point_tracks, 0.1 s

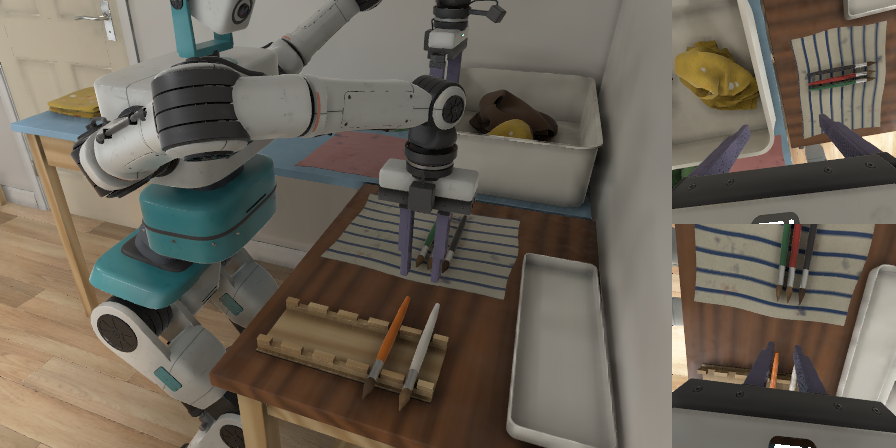R 130 69 777, 2 86 51, 92 18 -34, 36. L 217 -228 1039, 1 87 50, -41 46 -79, 128. Base. Camera 516, -1 -86 -50
0: (425.7, 198.2, 0.717)
1: (402.3, 263.9, 0.787)
2: (438.1, 271.7, 0.768)
10: (446.9, 51.0, 0.979)
11: (431.4, 122.6, 0.981)
12: (449.3, 101.8, 1.098)
base: (0.000, 0.000, 0.000)

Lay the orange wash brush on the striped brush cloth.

0: (410.5, 218.7, 0.671)
1: (386.3, 286.6, 0.740)
2: (424.0, 295.7, 0.722)
10: (446.8, 51.1, 0.979)
11: (431.4, 122.7, 0.981)
12: (449.3, 101.8, 1.098)
